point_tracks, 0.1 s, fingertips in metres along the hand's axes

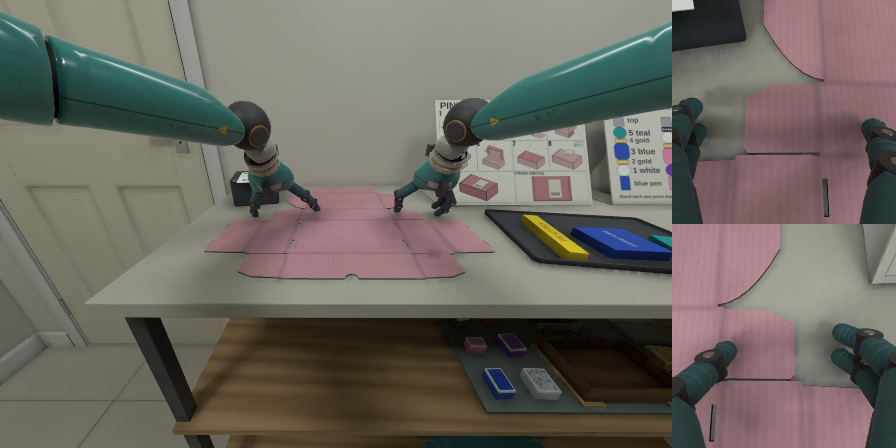R 199 -40 580, -5 51 86, 100 1 5, 80, tips 0 -49 146, 12 47 147, -12 48 146. L -123 -39 579, 7 48 87, 100 -3 -6, 126, tips 0 75 145, 12 -74 147, -12 -74 146. Base. Head 0 25. Camera 1052, 0 -91 -42
0: (437.3, 172.4, 0.478)
1: (396.7, 206.5, 0.578)
2: (436.9, 207.0, 0.583)
3 thumb: (0.000, -0.049, 0.146)
4 index: (0.012, 0.047, 0.147)
5 middle: (-0.012, 0.048, 0.146)
10: (268.8, 173.9, 0.474)
11: (314.2, 205.7, 0.574)
12: (254.8, 207.8, 0.583)
13 thumb: (0.000, 0.075, 0.145)
14 index: (0.012, -0.074, 0.147)
15 middle: (-0.012, -0.074, 0.146)
base: (0.000, 0.000, 0.000)
head: (-0.001, 0.435)

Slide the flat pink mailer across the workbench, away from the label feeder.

0: (437.5, 174.0, 0.478)
1: (396.7, 207.8, 0.578)
2: (436.9, 208.5, 0.583)
4 index: (0.012, 0.048, 0.147)
5 middle: (-0.012, 0.049, 0.146)
10: (268.1, 175.0, 0.474)
11: (313.7, 206.4, 0.574)
12: (254.4, 208.8, 0.583)
15 middle: (-0.012, -0.074, 0.147)
